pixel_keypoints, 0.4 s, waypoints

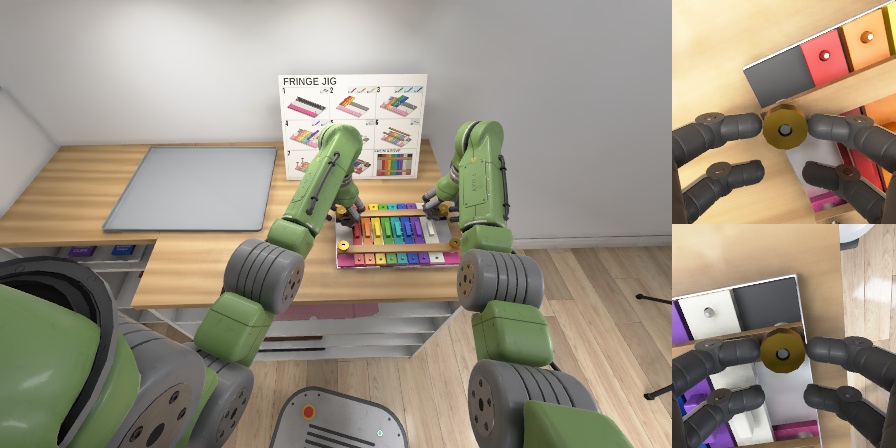R 297 -22 796, 0 59 80, 99 10 -8, 27, tips 18 -22 131, 18 22 131, -18 21 130, -18 -22 131. L 8 -17 792, 0 59 81, 92 32 -23, 27, tips 19 22 131, 18 -22 130, -18 -21 130, -18 21 130. Base. Camera 664, 0 -59 -81

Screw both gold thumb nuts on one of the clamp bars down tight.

R620442498598485498613488499t500505500i500495500m500495500r500505500 L502445500508492501495485499t500495500i500505500m500505500r500495500 B500500500
